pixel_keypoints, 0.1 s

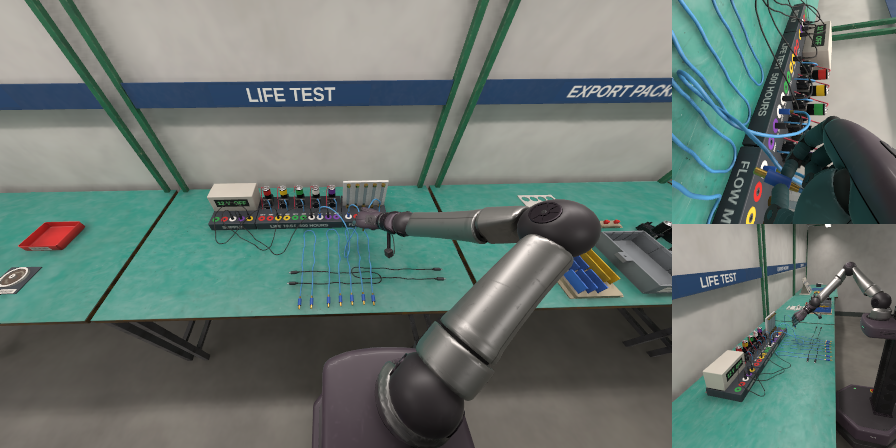R 113 -3 903, 7 0 100, -98 -16 6, 1, tips 20 34 106, 19 56 107, 7 45 62, -10 43 55, -22 43 50. Base. Camera 785, 0 -67 -74

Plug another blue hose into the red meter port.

R529495531525491527523491525t500509496i502491494m500500501r500500500l501500500
